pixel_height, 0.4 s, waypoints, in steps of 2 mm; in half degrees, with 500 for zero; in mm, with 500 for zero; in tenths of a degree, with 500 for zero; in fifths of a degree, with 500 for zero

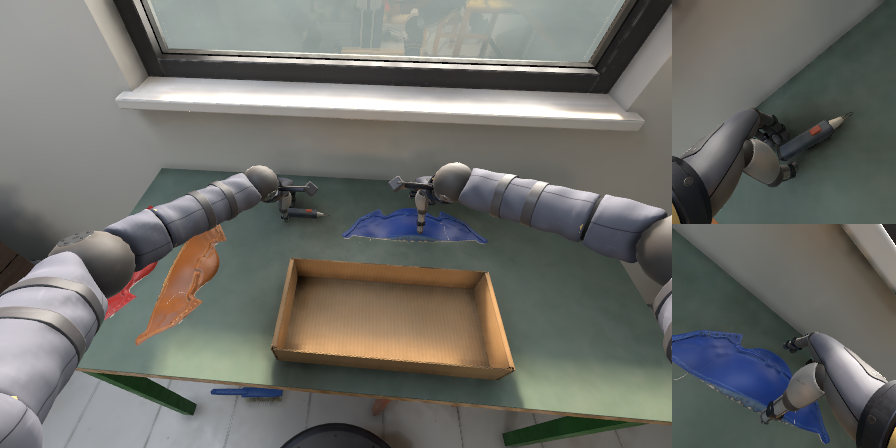R 210 580 528, 0 100 0, 5 0 100, 96, tips 15 -12 123, 24 105 125, 6 106 125, -10 40 66, -21 39 59. L -133 623 571, 0 100 0, -8 0 -100, 39, tips 15 -20 124, 21 -74 125, 4 -74 126, -13 -73 121, -28 -77 110. Base. Head 0 50. Camera 1421, 0 77 64, 100 0 0

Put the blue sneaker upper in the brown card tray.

R416211418t500500501i500501500m500500500r500500501l500500501 L287209399500500500501t500501500i500499500m500500500r500498500l500500500 B500500500
